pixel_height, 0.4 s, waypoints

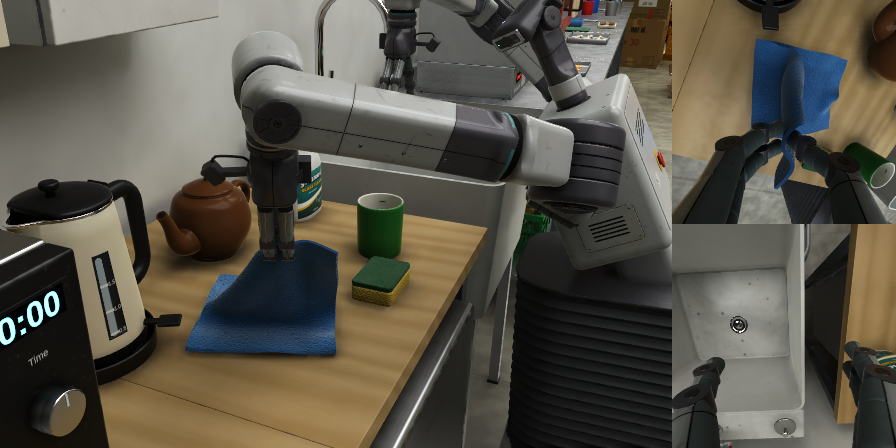R 134 311 1379, 0 100 0, -42 0 -91, 126, tips 0 -75 146, 12 74 147, -12 74 147. L -72 357 744, -1 97 26, -2 -26 97, 0, tips 0 10 146, 12 -6 147, -12 -6 147. Camera 501, 0 40 92, 100 0 0

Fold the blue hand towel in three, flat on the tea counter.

R398097191500500500500 L275273147495500500500t500487494i500509496m500509496
